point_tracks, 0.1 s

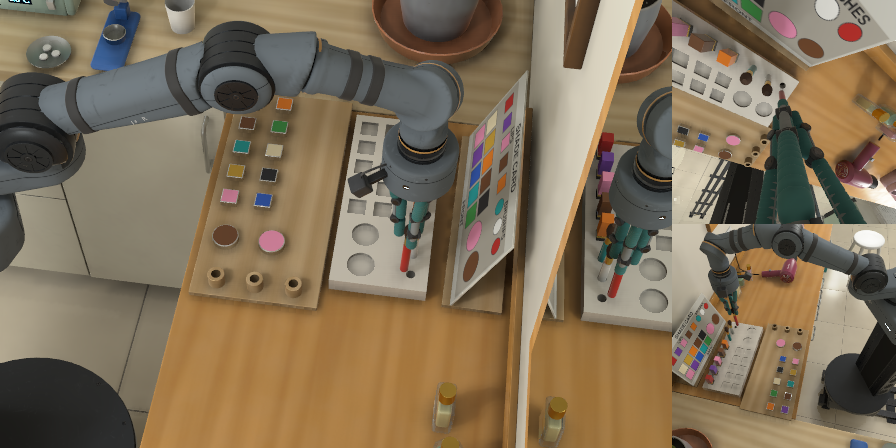R 107 11 1627, -2 57 82, 92 33 -21, 16. Base. Camera 1477, 1 -58 -82
0: (415.6, 180.8, 1.529)
1: (397.3, 226.6, 1.631)
2: (420.6, 235.0, 1.623)
base: (0.000, 0.000, 0.000)

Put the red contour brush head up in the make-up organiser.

0: (420.7, 182.8, 1.533)
1: (405.0, 229.0, 1.635)
2: (424.6, 235.8, 1.628)
